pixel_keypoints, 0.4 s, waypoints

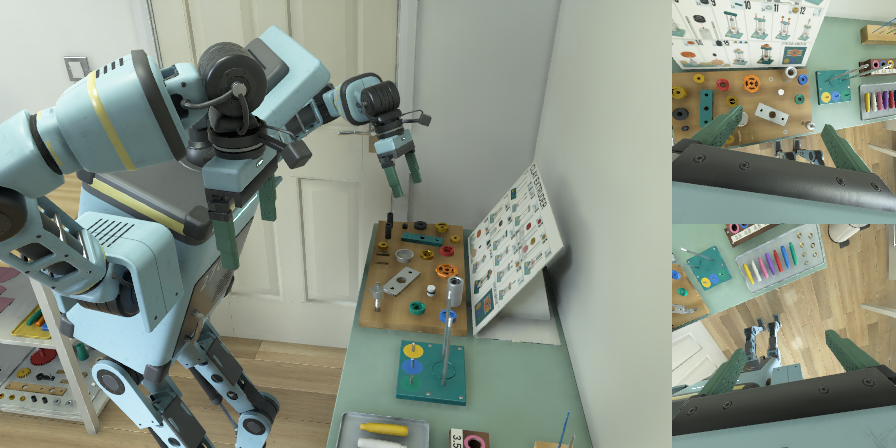R -113 13 745, 2 85 52, -30 50 -81, 110. L 168 -92 1324, 32 93 19, -47 33 -82, 110. Base. Camera 904, -2 -85 -52

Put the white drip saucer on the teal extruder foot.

R404389500 L554367519563451533580418527 B500500500
